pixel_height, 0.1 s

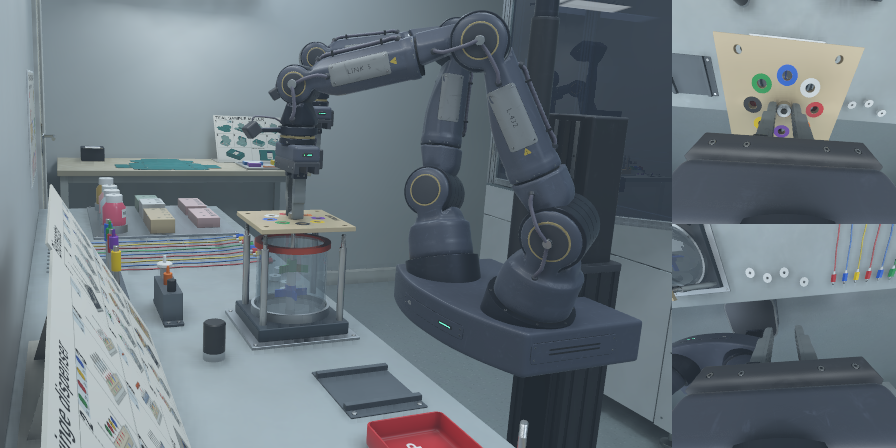R -49 151 1493, 0 100 0, -38 0 92, 30. L -64 213 1182, 0 100 0, -38 0 92, 22. Base. Camera 432, 1 19 98, 100 -5 0

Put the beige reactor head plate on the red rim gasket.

R310159281500500500499 L293210218500500500479 B500500500
